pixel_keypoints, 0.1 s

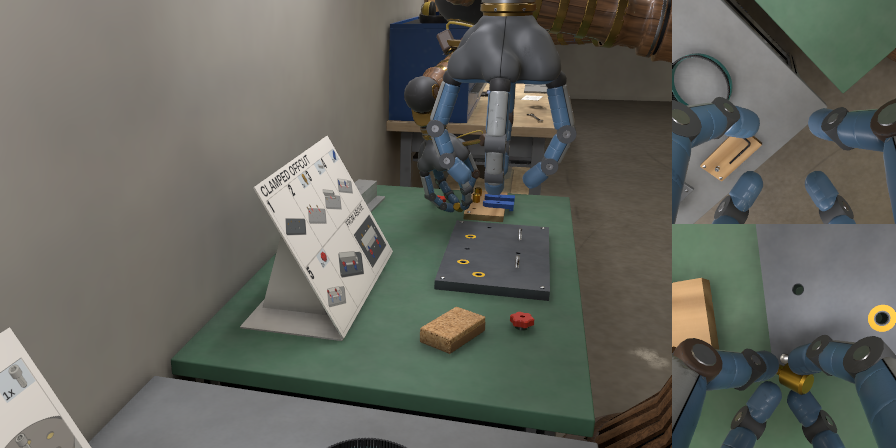R 297 -53 1677, 35 86 36, -87 44 -21, 21, tips 0 -20 177, 22 -3 177, -3 21 177, -16 0 175. L 193 -63 826, 1 94 33, 28 -32 91, 60, tips 0 40 179, 40 0 179, 0 -40 179, -39 0 179. Base. Camera 1397, -1 -94 -33

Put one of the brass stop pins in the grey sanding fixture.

R611401494627467490619474489t500501499i495503497m503495498r500500500 L666269500661409498657433503t500500500i500500500m500500500r499500500 B500500500
